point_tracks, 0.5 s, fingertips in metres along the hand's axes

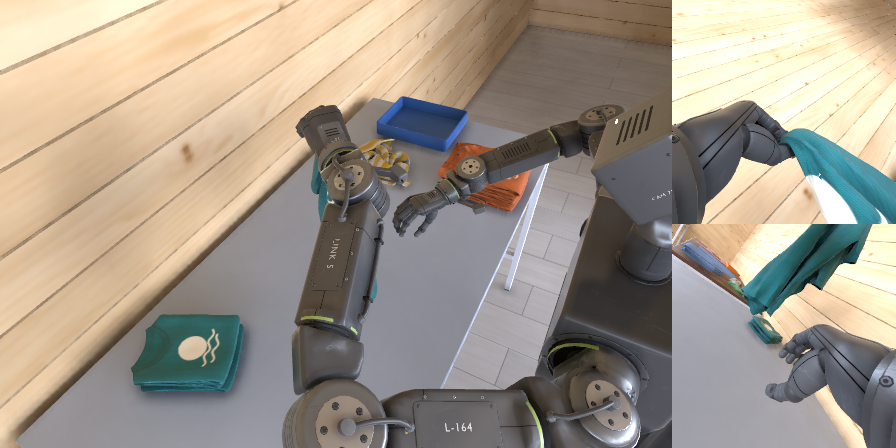R 177 20 1166, -41 79 46, -81 -9 -57, 40, tips 12 13 105, 18 65 105, 3 66 105, -11 66 103, -23 68 92. L -22 -154 798, -24 -10 96, 23 96 16, 1, tips 13 -31 105, 17 -45 106, 4 -43 106, -10 -39 103, -23 -40 92. Base. Camera 981, -5 -73 -68
0: (433.9, 190.4, 1.111)
1: (417.6, 232.3, 1.183)
2: (399.5, 230.2, 1.149)
3 thumb: (0.012, 0.013, 0.105)
4 index: (0.018, 0.065, 0.105)
5 middle: (0.003, 0.066, 0.105)
6 ring: (-0.011, 0.066, 0.103)
7 little: (-0.023, 0.068, 0.092)
10: (339.8, 122.0, 0.682)
11: (322.9, 135.6, 0.799)
12: (320.0, 123.2, 0.796)
13 thumb: (0.013, -0.031, 0.105)
14 index: (0.017, -0.045, 0.106)
15 middle: (0.004, -0.043, 0.106)
16 ring: (-0.010, -0.039, 0.103)
17 little: (-0.023, -0.040, 0.092)
base: (0.000, 0.000, 0.000)

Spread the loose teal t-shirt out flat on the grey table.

0: (434.0, 190.3, 1.112)
1: (417.7, 232.1, 1.184)
2: (399.6, 230.0, 1.150)
6 ring: (-0.011, 0.065, 0.103)
10: (340.3, 121.8, 0.682)
11: (323.3, 135.2, 0.799)
12: (320.4, 123.0, 0.796)
13 thumb: (0.018, -0.066, 0.087)
14 index: (0.016, -0.023, 0.096)
15 middle: (0.004, -0.032, 0.100)
16 ring: (-0.010, -0.039, 0.102)
base: (0.027, -0.114, -0.001)
